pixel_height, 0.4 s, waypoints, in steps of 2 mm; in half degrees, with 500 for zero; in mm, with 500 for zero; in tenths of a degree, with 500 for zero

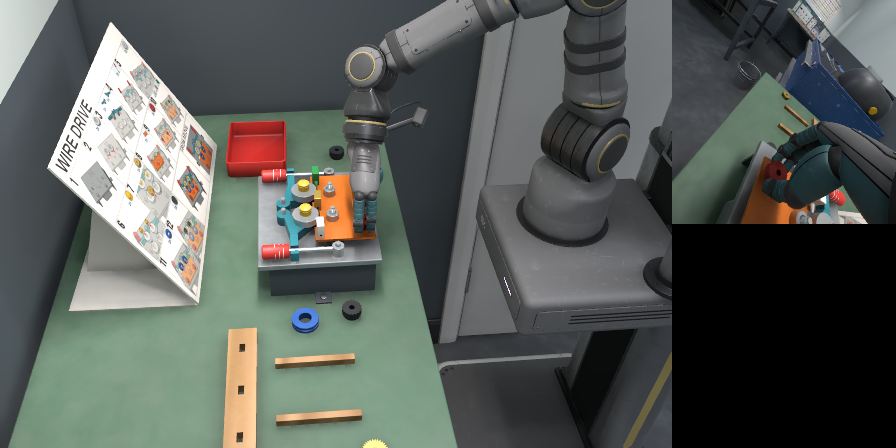R 45 656 767, 0 100 1, -16 1 -99, 18, tips 14 24 104, 20 54 105, 5 54 104. Base. Camera 1583, 0 66 76, 100 0 0

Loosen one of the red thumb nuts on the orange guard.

R365218464498366500485t501519493i499490496m500492497 B500500500
